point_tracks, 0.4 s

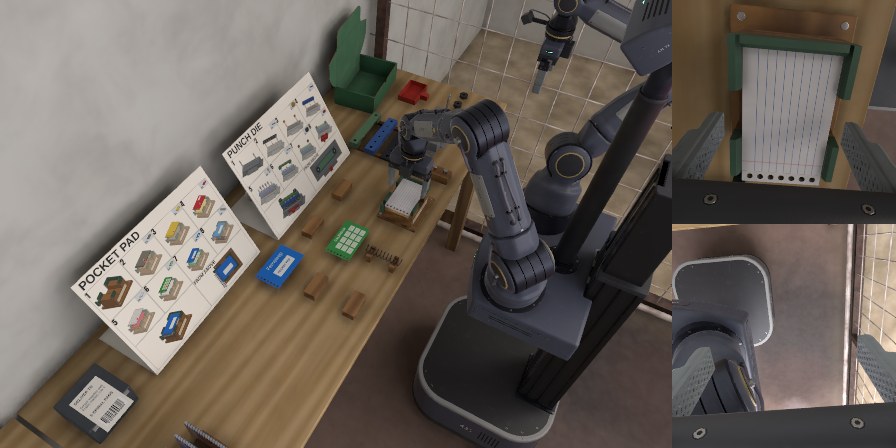R 559 -396 1432, 0 64 77, 50 -66 56, 110. L 204 -105 1516, -1 65 76, 87 39 -32, 90. Base. Camera 1196, 0 -64 -77
0: (556.4, 35.5, 1.340)
1: (535.2, 88.8, 1.396)
2: (548.8, 64.2, 1.468)
10: (411.2, 154.8, 1.424)
11: (424.0, 193.2, 1.498)
12: (389.1, 179.2, 1.533)
base: (0.000, 0.000, 0.000)

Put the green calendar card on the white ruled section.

0: (556.4, 35.6, 1.340)
1: (535.2, 88.8, 1.395)
2: (548.8, 64.2, 1.468)
10: (388.8, 164.3, 1.388)
11: (403.0, 203.2, 1.462)
12: (367.8, 188.7, 1.497)
